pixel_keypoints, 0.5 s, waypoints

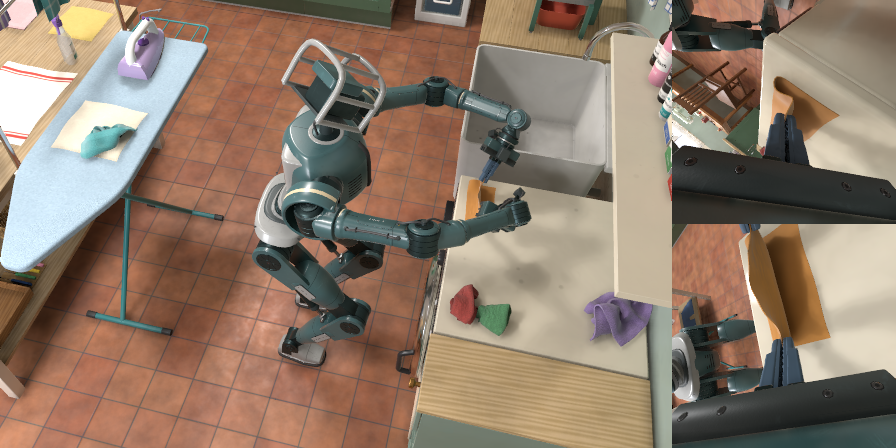R 441 -15 1994, -26 7 96, 87 44 21, 2. L 471 -145 2093, -47 85 23, 88 42 22, 2. Base. Camera 2458, 0 -61 -79

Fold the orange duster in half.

R672495506647496504650499504 L674389505653438504650434504 B500500500
